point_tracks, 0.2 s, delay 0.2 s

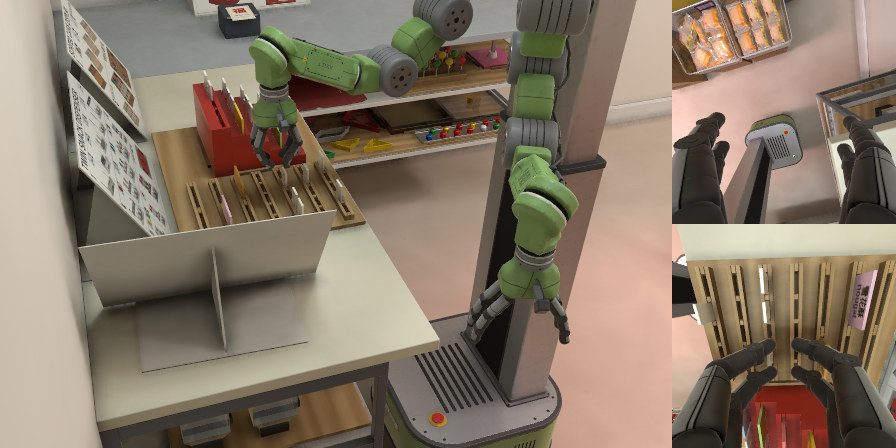R -131 -146 1675, -2 80 60, -95 18 -26, 16, tips 18 -16 147, 18 16 146, -18 16 147, -18 -17 147. L 306 176 1282, -2 80 59, -100 -2 -1, 126, tips 18 74 147, 18 -74 147, -18 -74 147, -18 74 147. Base. Camera 1872, 2 -80 -60
0: (273.6, 108.1, 1.603)
1: (283.3, 155.3, 1.680)
2: (267.2, 157.9, 1.671)
3: (0.018, -0.016, 0.147)
4: (0.018, 0.016, 0.146)
5: (-0.018, 0.016, 0.147)
6: (-0.018, -0.017, 0.147)
10: (529.0, 273.2, 1.211)
11: (473.7, 327.2, 1.282)
12: (560.4, 328.5, 1.282)
13: (0.018, 0.074, 0.147)
14: (0.018, -0.074, 0.147)
15: (-0.018, -0.074, 0.147)
16: (-0.018, 0.074, 0.147)
base: (0.000, 0.000, 0.000)

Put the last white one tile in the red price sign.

0: (296.6, 143.1, 1.572)
1: (305.5, 189.8, 1.649)
2: (289.4, 192.6, 1.639)
3: (0.019, -0.016, 0.147)
5: (-0.018, 0.017, 0.147)
6: (-0.018, -0.016, 0.147)
10: (529.2, 273.4, 1.211)
11: (473.8, 327.3, 1.281)
12: (560.5, 328.7, 1.282)
